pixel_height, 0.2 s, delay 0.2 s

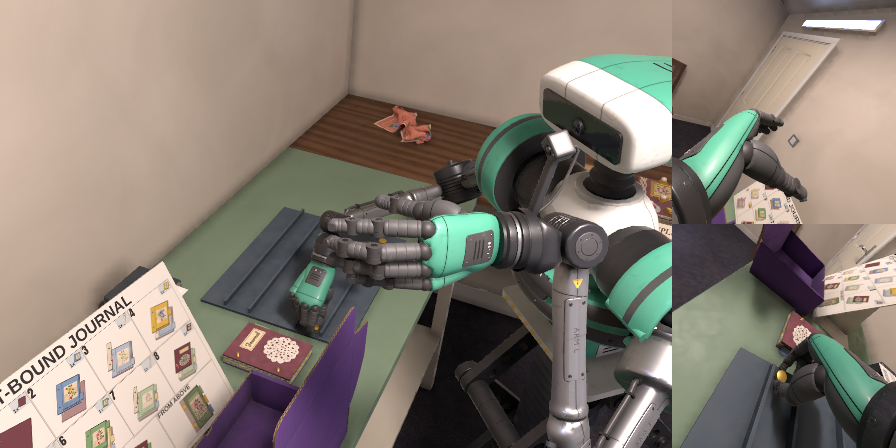R 13 956 1027, -1 100 0, -45 0 -89, 6, tips 15 32 124, 15 62 125, 6 44 68, -10 40 60, -21 40 54. L 51 369 564, -89 11 44, 45 22 86, 96, tips 15 12 123, 21 -106 124, 4 -106 125, -13 -107 122, -28 -104 102. Base. Camera 979, 3 56 83, 100 -6 0

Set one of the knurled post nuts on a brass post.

R314321033500500500494t500505499i501495499m500500499r500501499l500501499 L363215610
